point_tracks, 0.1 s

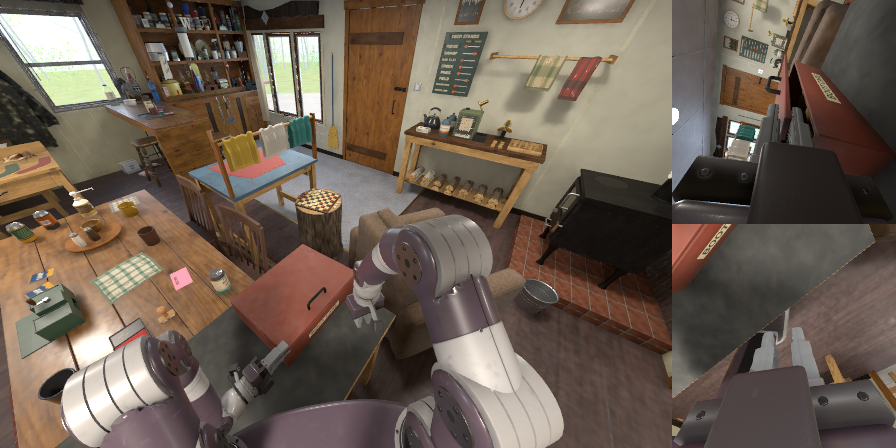R 79 290 678, 0 78 63, 92 -25 31, 21. L -163 393 707, 62 -49 61, 9 82 57, 14. Base. Camera 894, 0 -77 -63
0: (364.6, 296.1, 0.602)
1: (355.2, 321.3, 0.671)
2: (367.1, 316.2, 0.684)
10: (251.0, 383.0, 0.634)
11: (284.5, 350.3, 0.716)
12: (282.1, 344.9, 0.697)
base: (0.000, 0.000, 0.000)

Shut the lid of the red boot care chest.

0: (364.7, 296.2, 0.602)
1: (355.3, 321.3, 0.671)
2: (367.1, 316.3, 0.684)
10: (251.4, 383.8, 0.633)
11: (284.8, 350.9, 0.716)
12: (282.5, 345.6, 0.696)
